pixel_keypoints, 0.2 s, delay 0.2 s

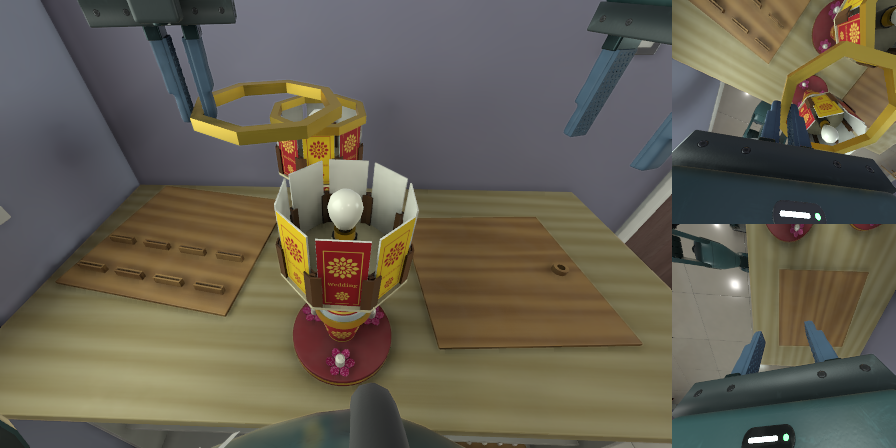R 249 -78 256, 0 75 66, -27 -64 72, 56. L -144 -122 298, 0 75 67, 97 -15 17, 11. Base. Head 6 41. Camera 483, 0 -75 -66

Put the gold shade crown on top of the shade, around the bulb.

R881116499 L400162386440398407418397428 B500500500 E500500
